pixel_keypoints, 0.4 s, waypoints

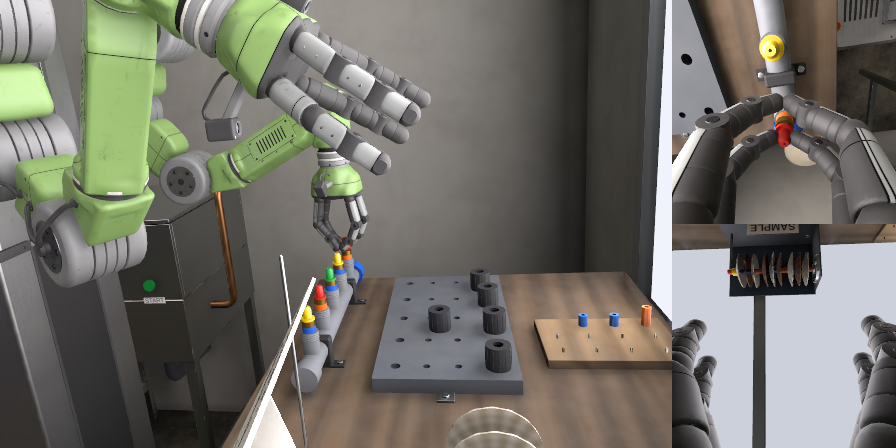R 47 -78 427, 86 52 -3, 20 -27 94, 126, tips 18 -74 147, 18 74 147, -18 74 147, -18 -74 147. L 12 34 1067, 10 96 26, -93 0 37, 0, tips 18 5 146, 18 -8 146, -18 -11 146, -18 13 146. Base. Camera 409, -10 -96 -26

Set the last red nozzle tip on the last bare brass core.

R428231500i500500500m500500500 L499439501499529502512529500t500497499i500503499m500505498r500495498
